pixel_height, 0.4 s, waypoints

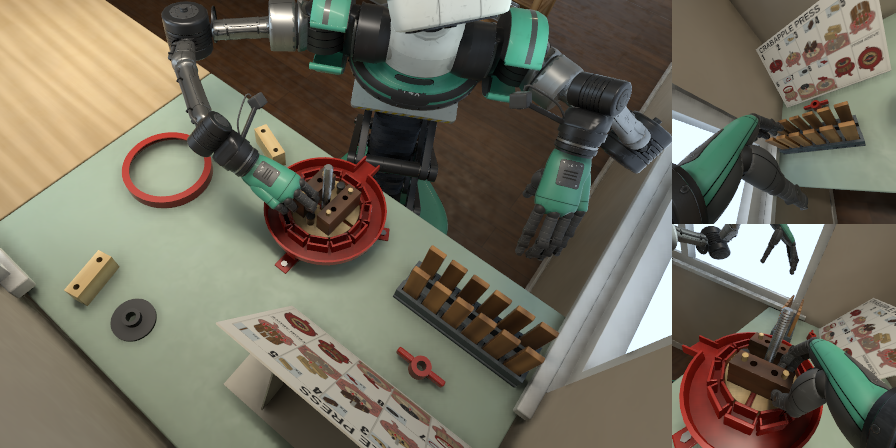R -21 782 502, 39 92 11, 75 -24 -61, 28, tips 15 25 124, 24 69 125, 6 67 125, -10 42 56, -22 42 51. L 360 654 391, -1 100 0, 26 1 97, 96, tips 15 12 123, 21 -106 124, 4 -106 125, -13 -107 122, -28 -104 102. Base. Camera 895, 5 87 49, 100 -6 0

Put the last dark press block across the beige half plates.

R302198111500500500507t500497500i500503500m500503501r500499500l501499501 L526219240 B500500500
